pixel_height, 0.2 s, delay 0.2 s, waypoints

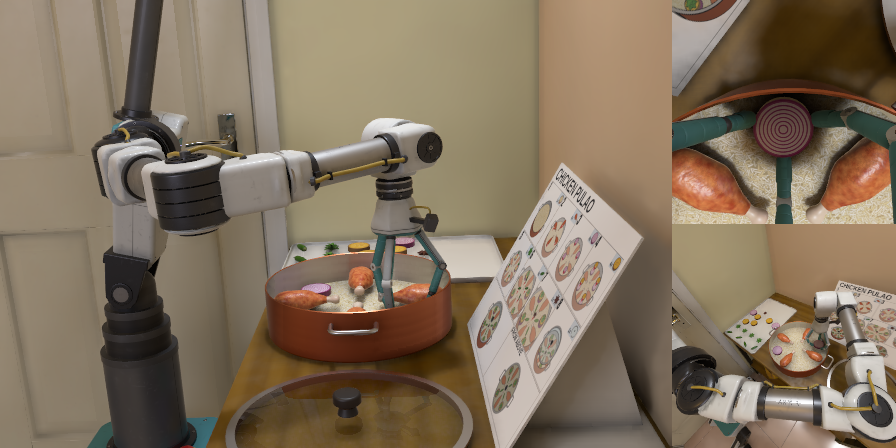R 80 501 1284, 2 100 -3, -99 2 -13, 51, tips 0 -36 199, 30 17 199, -21 12 199. Base. Camera 549, -2 25 97, 100 7 0

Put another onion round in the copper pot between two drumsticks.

R402315046501499500502t500499500i501500500m499501500 B500501500
